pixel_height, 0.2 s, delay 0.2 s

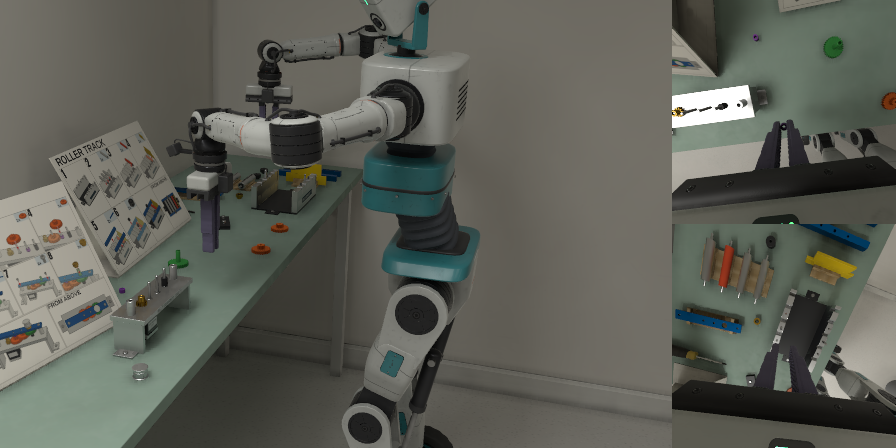R -173 535 2200, 0 100 0, 100 0 -6, 20. L -238 596 1523, 0 100 1, 24 0 97, 11. Base. Camera 719, 1 33 94, 100 -4 0

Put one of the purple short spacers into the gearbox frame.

R268141184 L181241155500500499489 B500500500
